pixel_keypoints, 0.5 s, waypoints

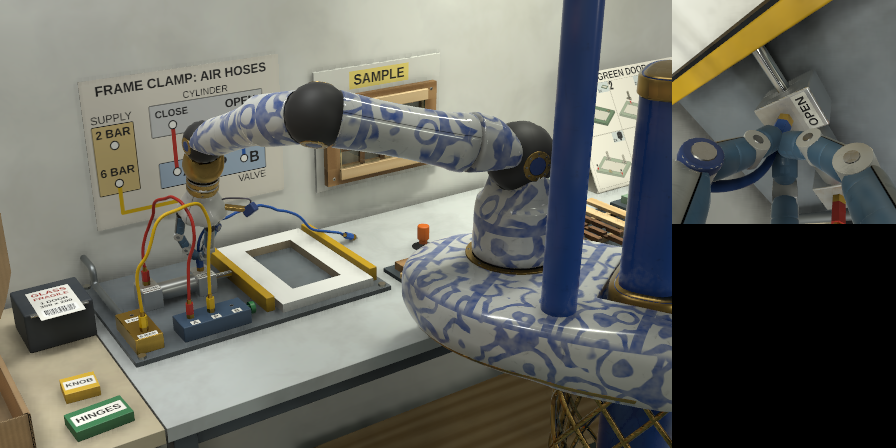R -259 56 1694, -11 79 60, -51 47 -72, 0, tips 0 -10 147, 2 2 145, -9 6 147. Base. Camera 1587, -2 -92 -38

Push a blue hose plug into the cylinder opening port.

R366466500372533505358550494t500489500i514508502m492504500
